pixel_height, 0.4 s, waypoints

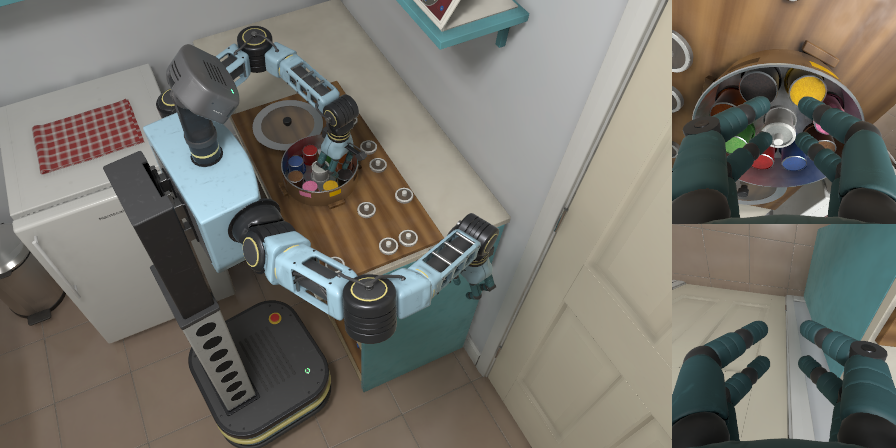R 268 1187 675, 10 99 6, -53 0 85, 26, tips 19 -21 131, 19 21 131, -19 21 131, -19 -21 131. L -45 1219 1074, -10 99 7, -64 -1 -77, 23, tips 19 20 131, 19 -20 131, -19 -19 131, -19 19 131. Base. Camera 1337, -3 81 58, 100 4 0

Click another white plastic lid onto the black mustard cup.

R469283150500500500499t500500499i500500499m500500499r500500499 L359189094500489498502t500501500i500499500m500498500r500501500 B500500500
